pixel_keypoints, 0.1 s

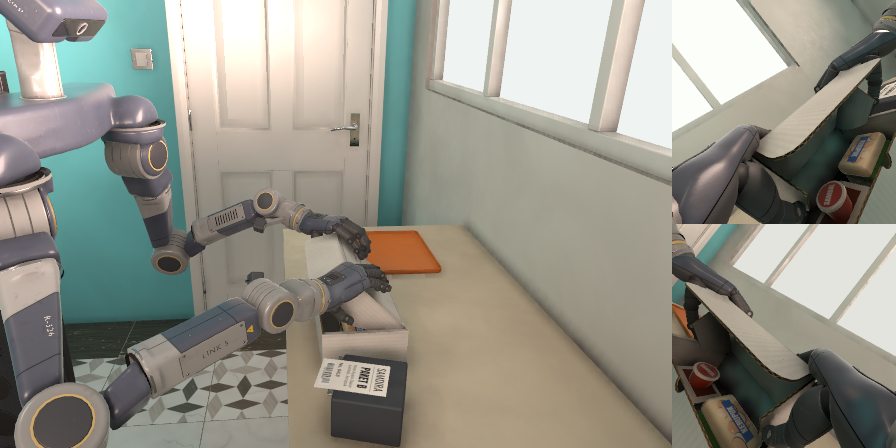R 46 144 941, 45 56 70, 56 -78 26, 65, tips 16 7 125, 21 87 125, 4 87 126, -12 88 122, -28 89 109. L 26 81 1106, 54 84 -3, -67 45 60, 65, tips 16 -7 124, 21 -88 125, 4 -87 125, -12 -87 122, -28 -90 109. Base. Camera 599, 2 -93 -36

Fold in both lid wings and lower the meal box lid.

R490576505511648504533594502t500502500i500496501m500499500r500496500l500496500 L479493503498571501521548504t502499500i500501500m500500500r500500500 B500500500
